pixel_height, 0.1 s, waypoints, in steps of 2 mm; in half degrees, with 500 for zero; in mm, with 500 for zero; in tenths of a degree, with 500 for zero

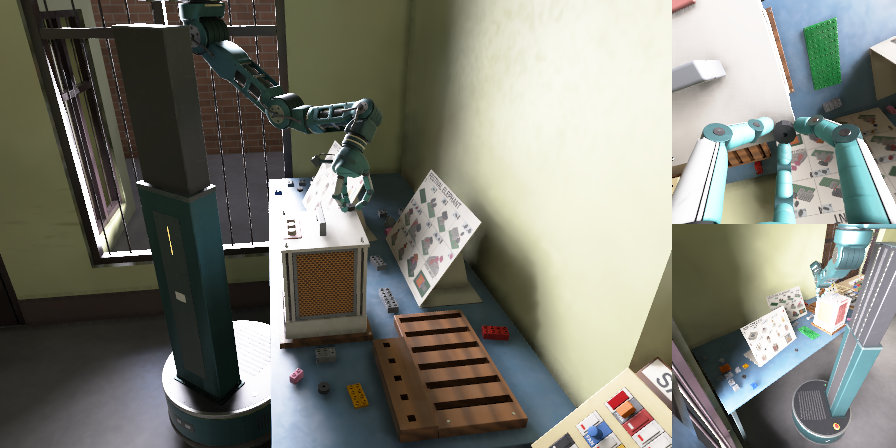R 36 508 1141, 0 100 1, 64 -1 77, 29, tips 0 -24 151, 19 11 151, -19 11 152. Base. Camera 1565, 0 44 90, 100 1 0

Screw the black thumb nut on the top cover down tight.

R349203528500429500503t500500501i502501501m499501500 B500500500
